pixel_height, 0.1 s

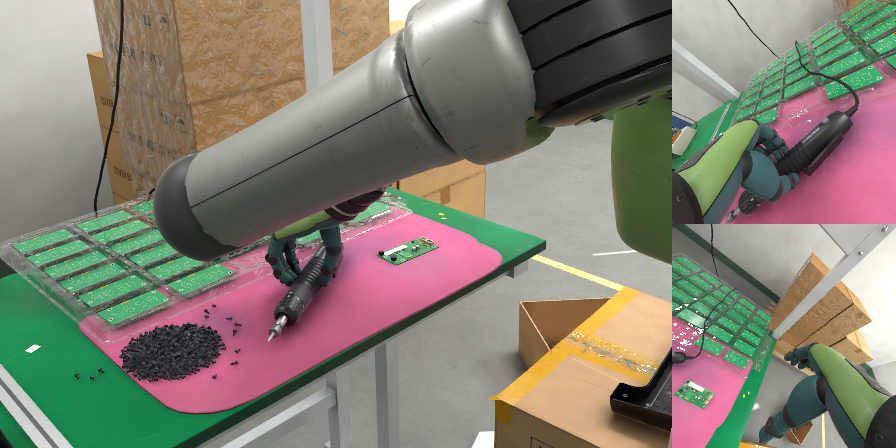R 169 230 1137, 0 100 0, -58 0 81, 96, tips 15 -12 123, 21 106 124, 4 106 125, -13 107 122, -28 104 102. L -64 498 939, -4 100 4, 89 6 -44, 28, tips 16 -24 124, 19 -68 125, 3 -66 125, -12 -63 120, -27 -62 109. Camera 531, -2 41 91, 100 5 0

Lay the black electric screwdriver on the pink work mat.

R454047301500500500500 L308280023499500500485t501466488i500520493m501511496r500501500l500500500
